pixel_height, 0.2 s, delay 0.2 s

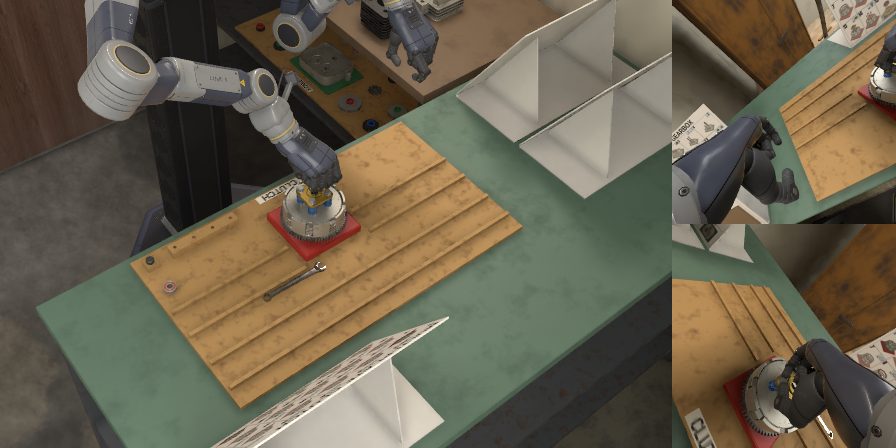R 4 1200 1114, 3 100 -2, 92 -4 -39, 0, tips 17 35 106, 19 56 107, 6 44 68, -10 41 61, -21 40 55. L 179 1101 1332, 0 100 0, -62 0 79, 24, tips 16 -20 106, 16 -74 108, 6 -44 74, -10 -40 66, -22 -39 59. Base. Camera 1303, 3 76 65, 100 -3 0

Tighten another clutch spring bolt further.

R315184101500525500501t503513494i502489494m500500499r500501499l500500499 L405073202500500500501t500500500i500500500m500500500r500500500l500500500 B500500500
